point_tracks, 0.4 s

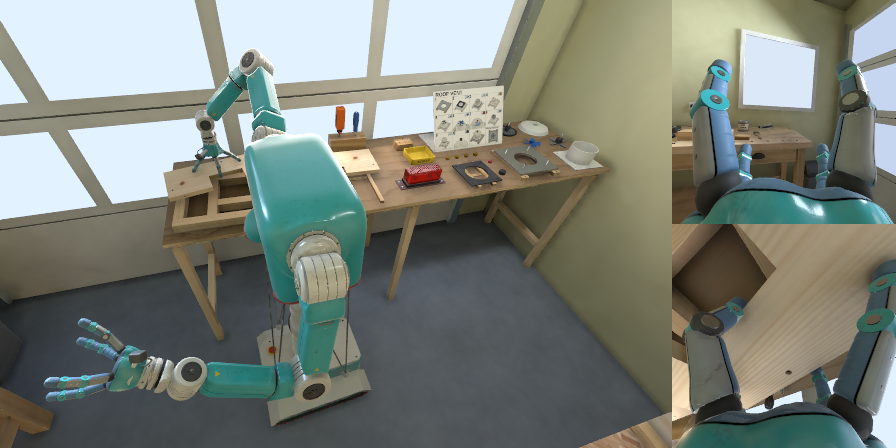R -511 -243 1377, -3 71 70, -45 -64 63, 97, tips 0 -57 123, 96 0 109, 0 53 124, -97 0 108. L -499 255 598, -84 -36 -40, 38 -92 3, 126, tips 0 73 123, 73 0 123, 0 -73 123, -73 0 123. Base. Camera 910, 3 -71 -70
0: (209.8, 142.0, 1.292)
1: (219.7, 174.1, 1.340)
2: (213.7, 159.8, 1.413)
3: (0.000, -0.057, 0.123)
4: (0.096, 0.000, 0.109)
5: (0.000, 0.053, 0.124)
6: (-0.097, 0.000, 0.108)
10: (138.4, 370.0, 0.646)
11: (84.3, 322.5, 0.600)
12: (52.8, 395.6, 0.596)
13: (0.000, 0.073, 0.123)
14: (0.073, 0.000, 0.123)
15: (0.000, -0.073, 0.123)
16: (-0.073, 0.000, 0.123)
base: (0.000, 0.000, 0.000)

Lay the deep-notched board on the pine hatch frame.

0: (218.9, 137.5, 1.340)
1: (225.1, 168.2, 1.389)
2: (224.7, 155.4, 1.459)
3: (0.000, -0.020, 0.117)
4: (0.091, 0.000, 0.112)
5: (0.000, 0.002, 0.107)
6: (-0.091, 0.000, 0.112)
10: (138.7, 370.4, 0.646)
11: (84.6, 322.9, 0.600)
12: (53.0, 396.1, 0.595)
